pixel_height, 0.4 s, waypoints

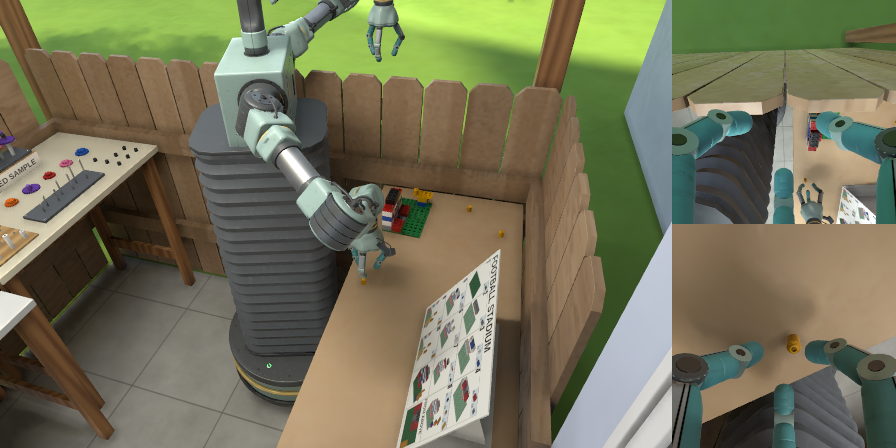R 43 950 950, 0 100 0, -98 0 -21, 40, tips 0 -28 147, 25 14 147, -24 14 146. L 124 537 1505, -1 100 0, 98 0 18, 60, tips 0 38 146, 33 -19 147, -33 -19 147. Base. Camera 1014, -3 64 77, 100 5 0

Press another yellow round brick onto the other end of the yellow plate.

R362268062500500500501t500500499i500500500m500500500 L382052477500500500501t500499500i500500499m500500500 B500500500
